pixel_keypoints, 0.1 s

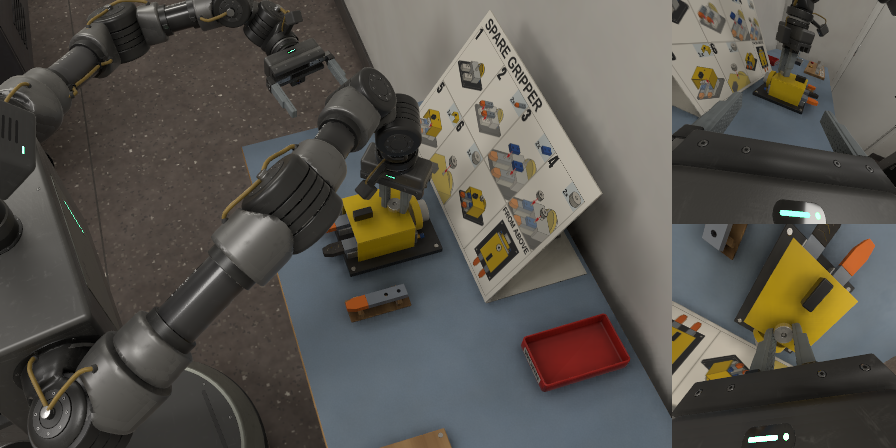R 104 -38 1333, 5 55 84, -91 -32 26, 24. L -31 -240 1435, 52 76 -38, -85 43 -29, 110. Base. Camera 1190, -5 -55 -84

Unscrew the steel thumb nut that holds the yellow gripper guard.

R559405500564466504552469495 L452247500 B500500500
